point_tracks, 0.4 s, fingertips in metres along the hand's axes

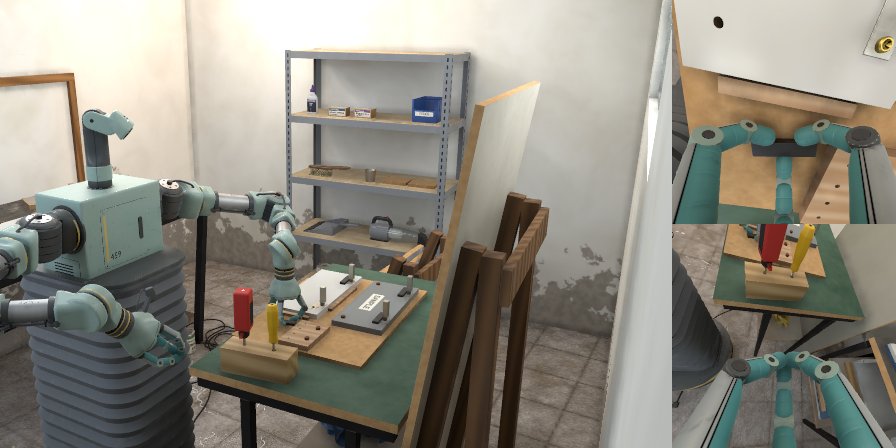R -352 281 1388, 52 50 69, 64 32 -70, 0, tips 0 -5 145, 5 7 148, -8 5 149. L -153 299 1910, -1 96 29, 96 -7 27, 25, tips 0 21 131, 18 -9 131, -18 -10 132. Base. Camera 859, 1 -96 -29
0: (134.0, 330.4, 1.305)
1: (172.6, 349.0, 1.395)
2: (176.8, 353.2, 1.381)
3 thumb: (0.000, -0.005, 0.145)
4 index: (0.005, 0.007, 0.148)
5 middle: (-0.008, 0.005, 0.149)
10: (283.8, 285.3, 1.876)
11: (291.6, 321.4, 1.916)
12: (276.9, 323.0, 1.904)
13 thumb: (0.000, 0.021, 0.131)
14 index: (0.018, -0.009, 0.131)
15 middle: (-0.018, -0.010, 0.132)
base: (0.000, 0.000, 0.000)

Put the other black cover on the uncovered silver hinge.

0: (134.1, 330.4, 1.305)
1: (172.6, 349.0, 1.395)
2: (176.8, 353.1, 1.381)
4 index: (0.001, 0.003, 0.145)
5 middle: (0.000, 0.003, 0.145)
10: (283.9, 280.6, 1.872)
11: (289.2, 317.2, 1.911)
12: (279.3, 318.2, 1.903)
13 thumb: (0.000, 0.020, 0.131)
14 index: (0.014, -0.008, 0.130)
15 middle: (-0.013, -0.008, 0.130)
